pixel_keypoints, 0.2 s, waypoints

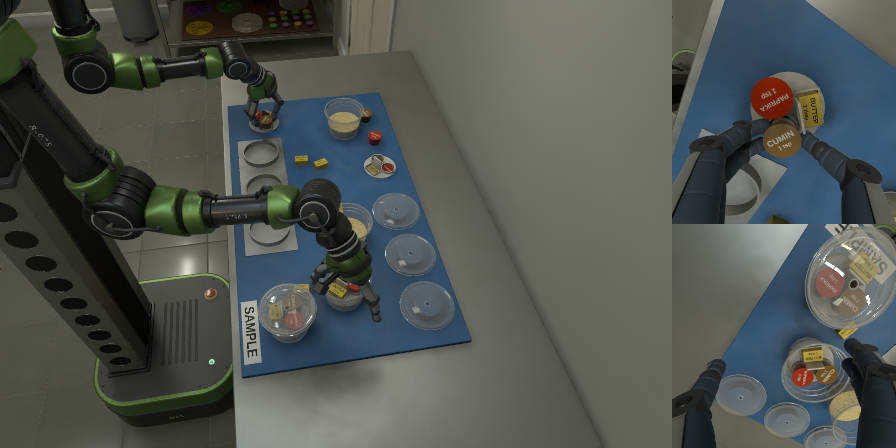R 21 142 959, -2 62 78, -79 -49 37, 126, tips 0 -74 145, 12 72 147, -12 72 147. L -211 -317 1452, -2 62 78, 82 -44 37, 32, tips 0 24 145, 12 -24 147, -12 -25 147. Base. Camera 985, 2 -62 -78

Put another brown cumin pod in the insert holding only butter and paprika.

R512549504540628506480572502t500500500i500500500m500500500 L425293501435339499424347503t500496499i500504499m500504499 B499501500
